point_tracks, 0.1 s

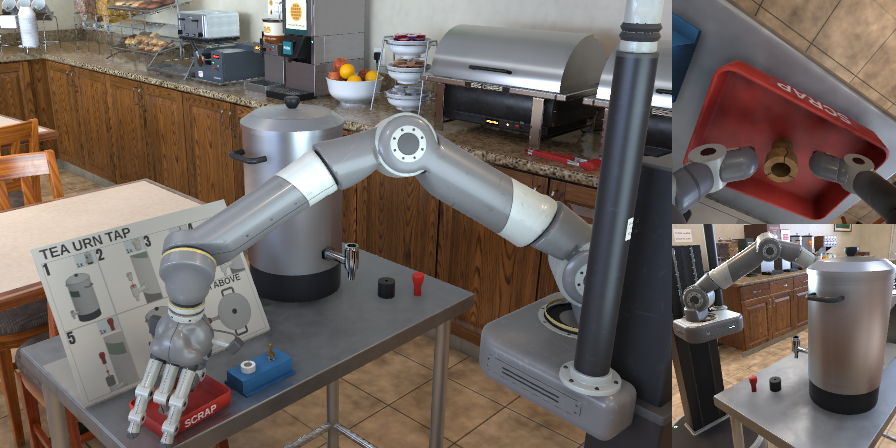R -273 308 1260, -13 90 41, -28 36 -89, 40, tips 0 -33 158, 30 113 166, 0 31 160, -30 111 167. Camera 759, 0 -94 -35
0: (183.9, 340.4, 1.210)
1: (188.9, 387.2, 1.286)
2: (172.9, 407.0, 1.233)
3: (0.000, -0.033, 0.158)
4: (0.030, 0.113, 0.166)
5: (0.000, 0.031, 0.160)
6: (-0.030, 0.111, 0.167)

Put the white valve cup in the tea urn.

0: (183.9, 340.3, 1.210)
1: (189.1, 386.9, 1.287)
2: (172.6, 407.2, 1.232)
4: (0.030, 0.124, 0.157)
6: (-0.030, 0.123, 0.158)
